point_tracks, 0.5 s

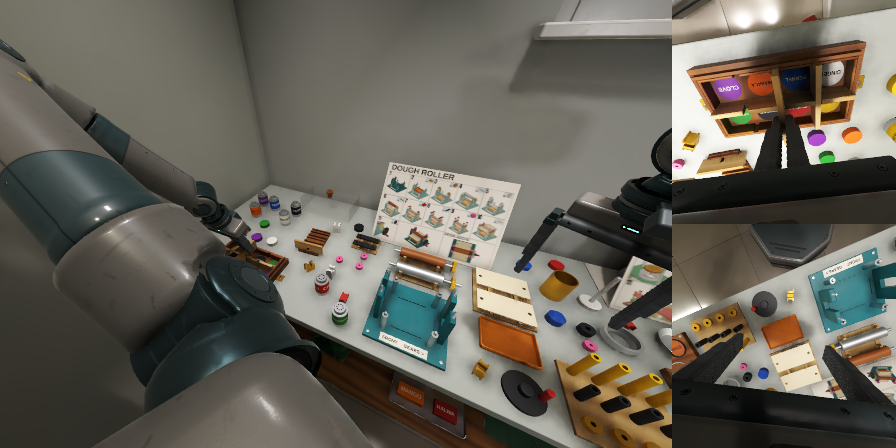R 408 118 400, 0 79 62, -58 -50 64, 128. L -301 84 767, 14 56 82, -91 -26 33, 7. Base. Head 55 38. Camera 607, 0 -78 -62
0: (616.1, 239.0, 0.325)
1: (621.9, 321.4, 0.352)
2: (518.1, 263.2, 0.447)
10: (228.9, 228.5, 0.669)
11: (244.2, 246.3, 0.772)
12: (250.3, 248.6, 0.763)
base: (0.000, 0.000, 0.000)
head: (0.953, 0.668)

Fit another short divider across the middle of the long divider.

0: (615.9, 239.0, 0.326)
1: (621.6, 321.3, 0.353)
2: (518.1, 263.1, 0.448)
10: (231.8, 227.8, 0.679)
11: (245.9, 247.7, 0.776)
12: (250.5, 249.4, 0.770)
